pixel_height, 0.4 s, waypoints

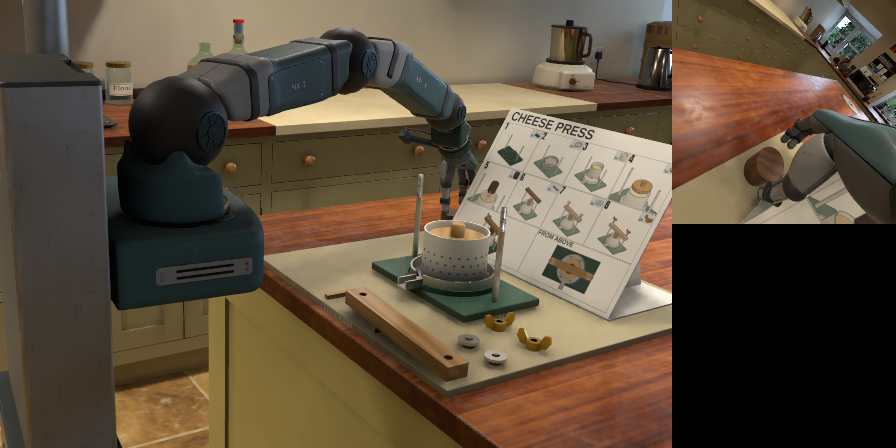R 265 453 1606, 0 100 0, 58 0 82, 68, tips 15 5 124, 21 88 125, 4 88 125. Base. Camera 530, 1 30 95, 100 -4 0

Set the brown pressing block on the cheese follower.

R451213055500500500484t500509500i500491500m500492500 B500500500
